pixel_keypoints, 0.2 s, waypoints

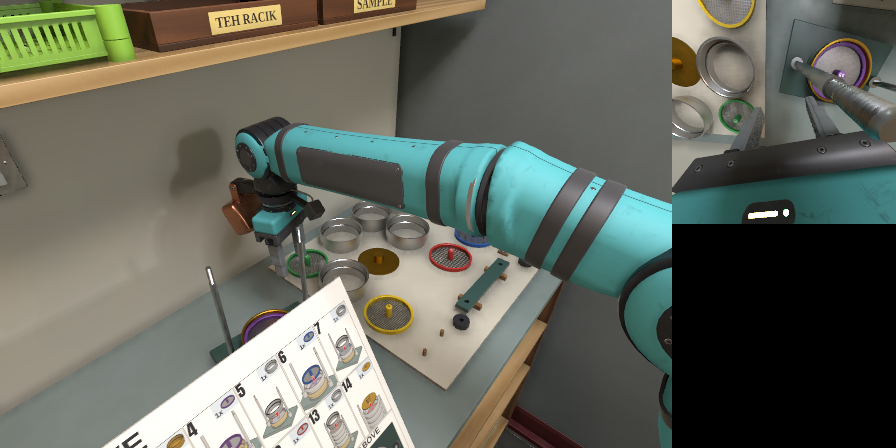R -85 68 736, 10 85 52, -43 51 -74, 58. Base. Camera 1407, -3 -83 -56

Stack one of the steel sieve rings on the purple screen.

R468473561485533555467567559 B500500500
